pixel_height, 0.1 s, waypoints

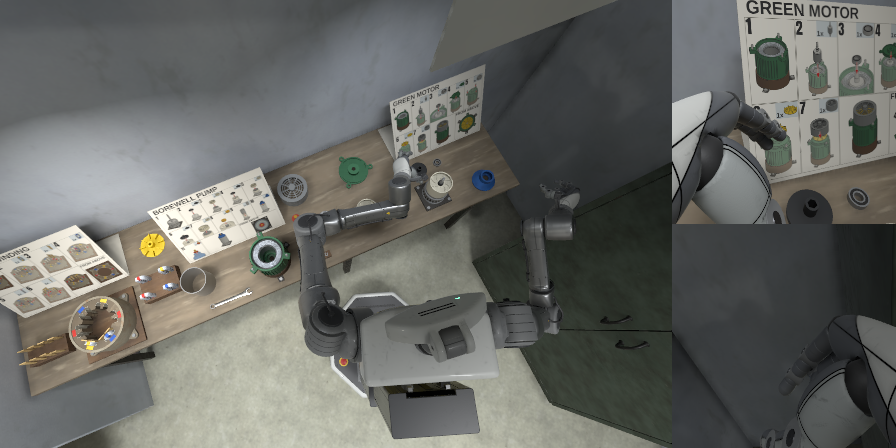R 727 1144 473, -17 64 75, 98 0 22, 21, tips 14 25 134, 16 77 136, 7 47 80, -11 43 71. L 299 1285 604, 60 76 24, 38 -1 -92, 104, tips 9 11 133, 26 -112 135, 7 -113 135, -11 -44 71. Base. Camera 1436, -1 96 28, 100 1 0

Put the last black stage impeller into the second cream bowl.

R550183291500500500501t500500500i501500499m500500500r500500500 L408168108508496483499t500500500i500500500m500501500r500500499 B500500500
